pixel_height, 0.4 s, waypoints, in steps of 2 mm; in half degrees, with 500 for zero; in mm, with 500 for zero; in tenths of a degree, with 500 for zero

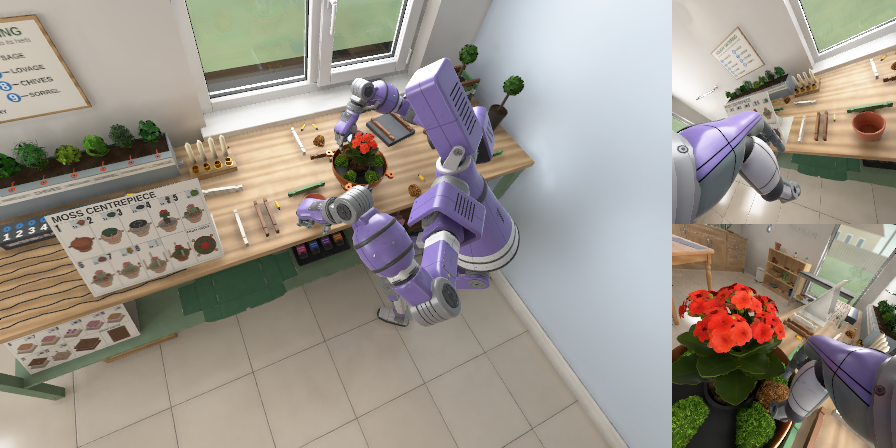R 137 1000 1001, 16 97 -18, -75 0 -67, 24, tips 15 20 124, 15 74 125, 6 43 74, -10 40 66. L 11 814 507, 0 100 -1, 87 0 -49, 33, tips 15 -14 124, 15 -80 125, 7 -44 74, -10 -40 66. Base. Camera 1947, 8 84 53, 100 -9 0

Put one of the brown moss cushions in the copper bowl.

R343134494500500500499t500500500i500499500m500500500r500500499 L312225566500500500501i500500500m500500499r500500499 B499500500
